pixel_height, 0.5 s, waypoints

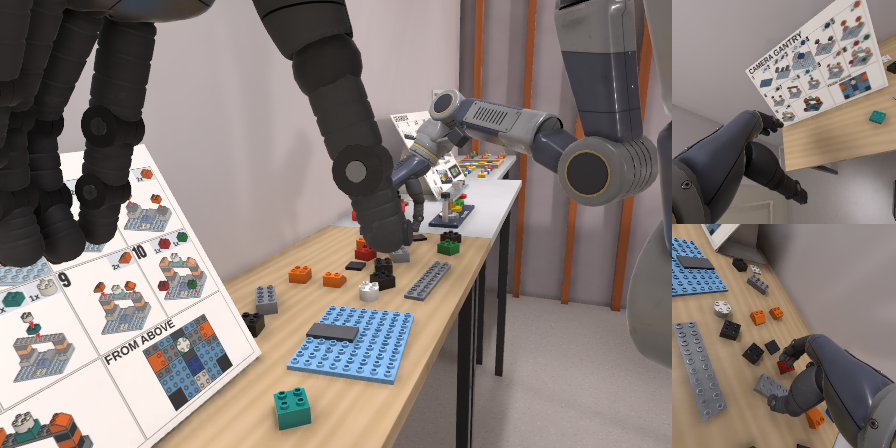R 105 227 810, 0 100 0, -99 0 -11, 55, tips 15 12 124, 24 81 125, 6 82 125, -10 40 67, -22 39 59. L -43 36 154, 0 100 0, 98 0 -20, 96, tips 15 12 123, 21 -106 124, 4 -106 125, -13 -107 122, -28 -104 102. Base. Camera 296, -1 26 97, 100 5 0

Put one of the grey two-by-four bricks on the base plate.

R398232054500504499499t500500500i500500500m500500500r500500500l500500500 L221217260 B500500500
